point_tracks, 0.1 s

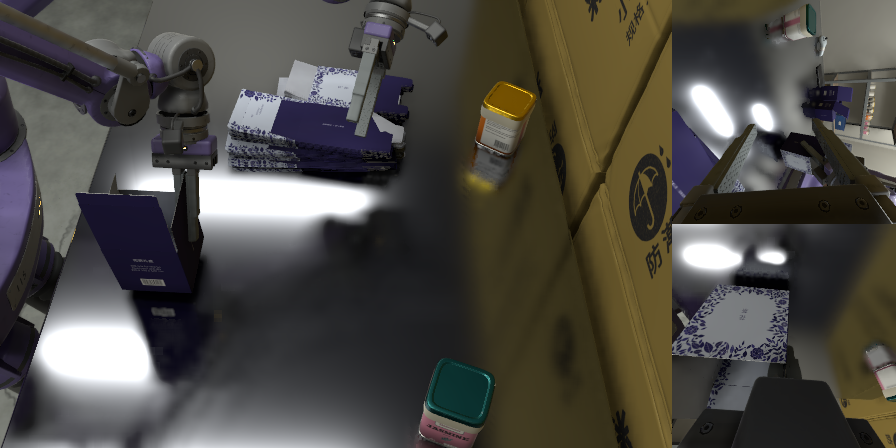R -209 11 980, -3 93 36, 100 5 -4, 1. L 33 -151 1019, -26 96 -6, -16 -11 -98, 80. Camera 877, 2 -62 -78
0: (184.0, 148.6, 0.937)
1: (180.5, 230.4, 0.981)
2: (195.3, 231.2, 0.980)
10: (378.3, 43.7, 1.027)
11: (352.9, 111.8, 0.970)
12: (361.3, 128.8, 1.068)

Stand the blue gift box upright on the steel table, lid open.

0: (184.0, 153.4, 0.956)
1: (178.9, 235.5, 0.991)
2: (192.7, 236.2, 0.990)
10: (378.3, 43.9, 1.027)
11: (352.8, 112.0, 0.970)
12: (361.2, 129.0, 1.068)
